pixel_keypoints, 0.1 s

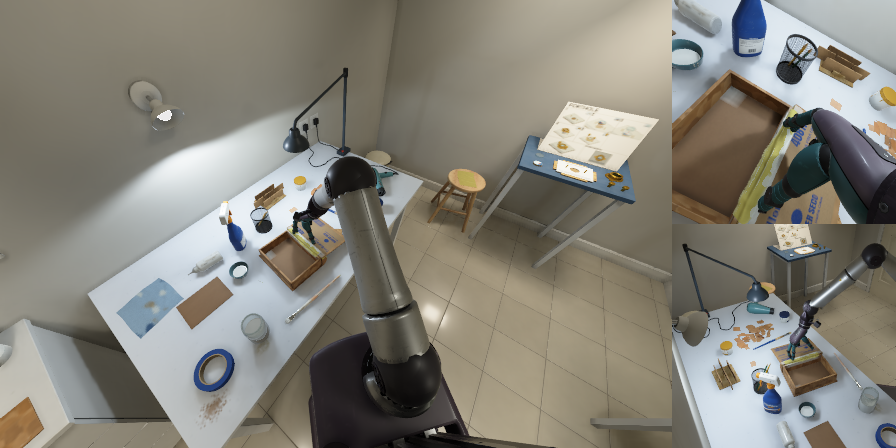R -136 51 952, 1 84 54, -73 -36 58, 96, tips 15 -13 123, 24 105 124, 7 107 125, -10 40 66, -21 39 59. Base. Camera 848, 0 -65 -76

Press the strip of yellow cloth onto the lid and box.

R465479501t500500500i500500500m500499500r500500500l500500500 B500500500
